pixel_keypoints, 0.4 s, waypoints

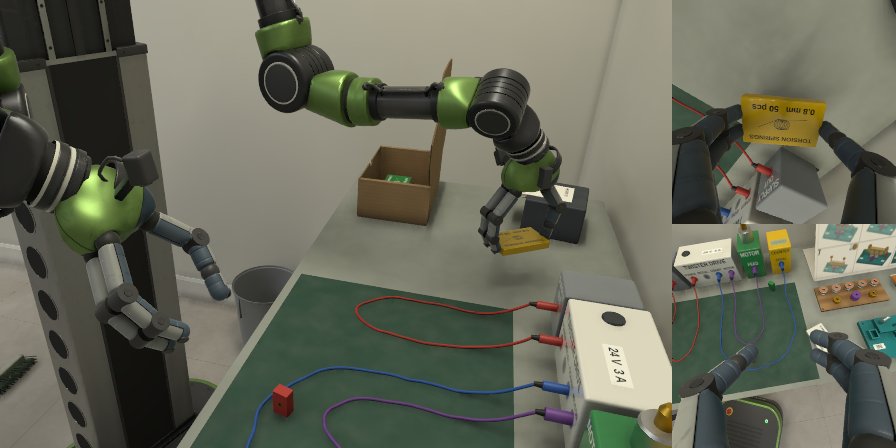R -129 75 491, 64 76 10, -36 41 -84, 56, tips 0 -37 145, 12 36 147, -12 36 147. L 300 21 890, 1 89 45, 96 -13 24, 79, tips 0 46 145, 12 -50 146, -12 -50 146. Base. Camera 504, 2 -89 -45

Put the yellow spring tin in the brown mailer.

R266471500382589504329661496t500500500i500501500m500501500 L585379541594472550557488531t500472495i500525498m500525498 B500500500
